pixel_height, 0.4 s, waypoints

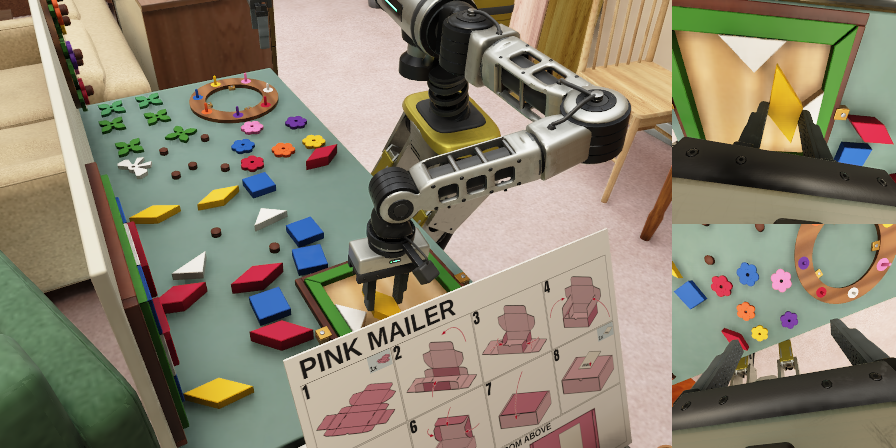R -172 480 1230, 0 100 0, -26 0 97, 110. L 79 658 581, -1 100 0, -95 -1 -32, 38. Base. Camera 731, 0 65 76, 100 0 0

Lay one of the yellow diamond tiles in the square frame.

R259032251 L423301061501484500462 B500500500
